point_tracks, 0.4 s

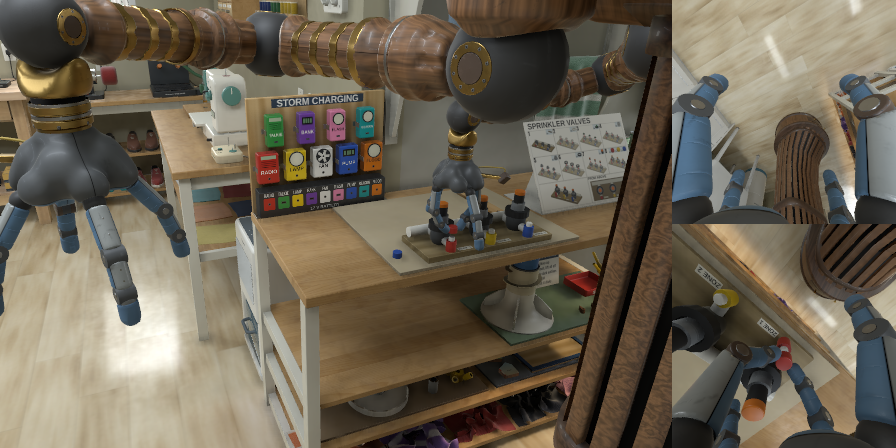R 300 4 1313, 0 91 41, -94 14 -31, 20, tips 0 -19 179, 116 0 177, 0 20 179, -122 0 175. L -294 59 629, 0 91 41, -65 -31 69, 195, tips 0 110 179, 110 0 179, 0 -110 179, -110 0 179. Camera 639, 0 -91 -41
0: (456.6, 180.0, 1.264)
1: (458.9, 223.3, 1.319)
2: (445.4, 225.5, 1.307)
3: (0.000, -0.019, 0.179)
4: (0.116, 0.000, 0.177)
5: (0.000, 0.020, 0.179)
6: (-0.122, 0.000, 0.175)
10: (75.1, 178.4, 0.581)
11: (69.5, 241.9, 0.704)
12: (127.6, 308.3, 0.555)
13: (0.000, 0.110, 0.179)
14: (0.110, 0.000, 0.179)
15: (0.000, -0.110, 0.179)
16: (-0.110, 0.000, 0.179)

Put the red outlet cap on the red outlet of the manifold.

0: (455.2, 186.7, 1.271)
1: (455.0, 229.9, 1.324)
2: (446.6, 231.3, 1.317)
3: (0.000, -0.011, 0.175)
5: (0.000, 0.008, 0.173)
6: (-0.121, 0.000, 0.175)
10: (75.2, 178.3, 0.581)
11: (69.6, 241.9, 0.704)
12: (127.7, 308.3, 0.555)
